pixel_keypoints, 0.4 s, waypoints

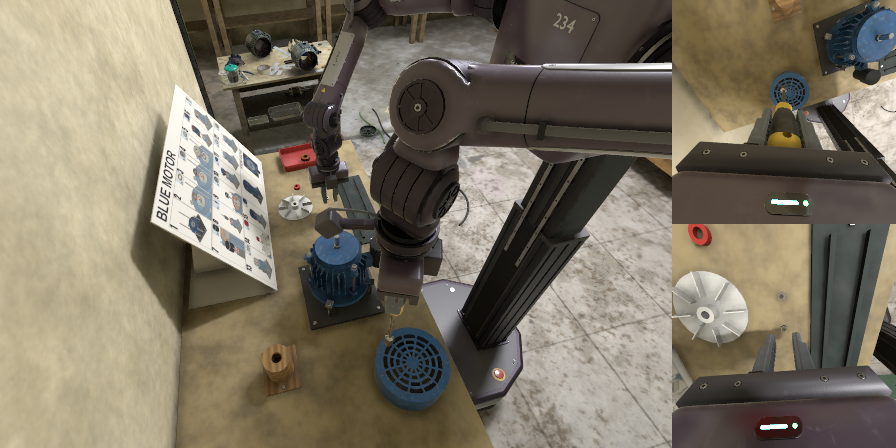R -19 -81 1096, 3 66 75, 97 -20 13, 22. L 82 97 491, 4 65 76, 19 -75 64, 32. Base. Camera 821, -3 -66 -75

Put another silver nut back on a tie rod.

R492431529 L566523499558592479557610521 B500500500
